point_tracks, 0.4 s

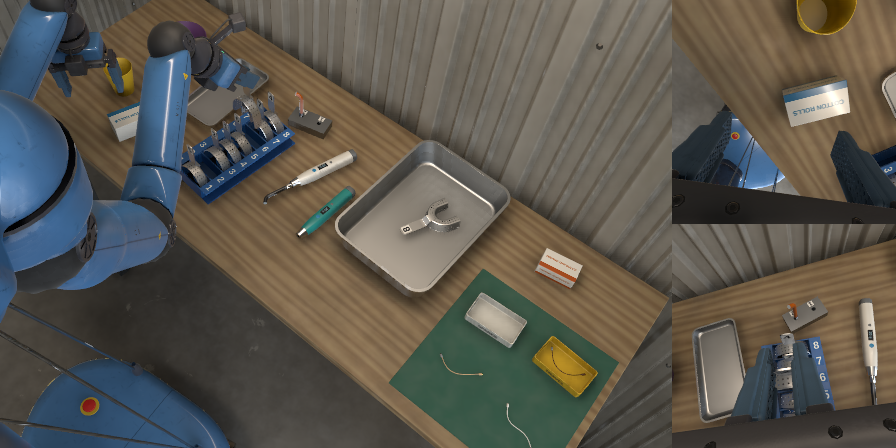R -173 -286 1287, 43 3 90, 70 62 -36, 19. L -493 -281 1349, 0 50 87, 99 -10 6, 94. Base. Camera 1145, 4 -54 -84
0: (208.4, 59.8, 1.179)
1: (239.3, 70.3, 1.294)
2: (252.3, 81.1, 1.280)
10: (72.4, 41.7, 1.245)
11: (120.8, 82.6, 1.353)
12: (63.9, 87.5, 1.346)
base: (0.000, 0.000, 0.000)

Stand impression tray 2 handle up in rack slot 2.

0: (181.6, 50.0, 1.116)
1: (219.9, 64.7, 1.227)
2: (226.9, 70.5, 1.220)
10: (72.5, 41.7, 1.245)
11: (120.8, 82.6, 1.353)
12: (63.9, 87.5, 1.346)
